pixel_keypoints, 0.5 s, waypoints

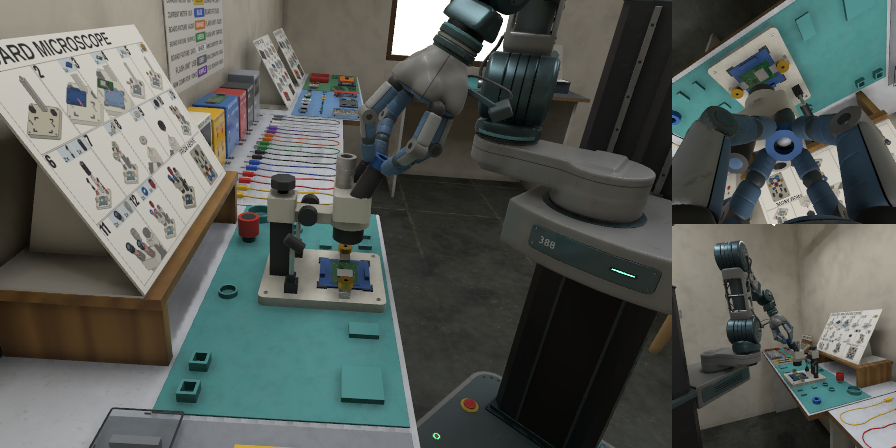R 70 -95 660, -49 78 39, -84 -32 -44, 29, tips 0 -24 157, 24 0 157, 0 24 157, -24 0 157. Base. Camera 1215, 7 -90 -43

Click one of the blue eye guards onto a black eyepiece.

R591299509552416503534404514t500530482i458500469m499456468r543500468
